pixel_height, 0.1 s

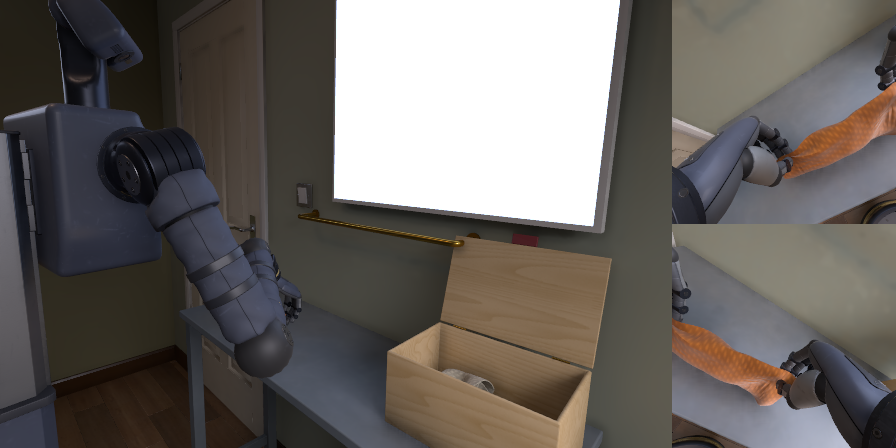R -148 406 972, -14 99 6, 74 7 67, 0, tips 15 45 121, 21 60 125, 4 60 124, -12 56 121, -27 58 109. L -281 405 1115, 5 99 -15, -73 -7 -68, 2, tips 16 -43 122, 21 -59 125, 4 -61 125, -13 -56 121, -27 -58 109. Camera 506, 0 15 99, 100 -1 0

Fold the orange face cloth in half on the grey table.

R281318092500500500500t502509496i500492497m500497499r500500500l500500500 L244299093500500500498t502489495i499510497m500503498r500500500l500500500
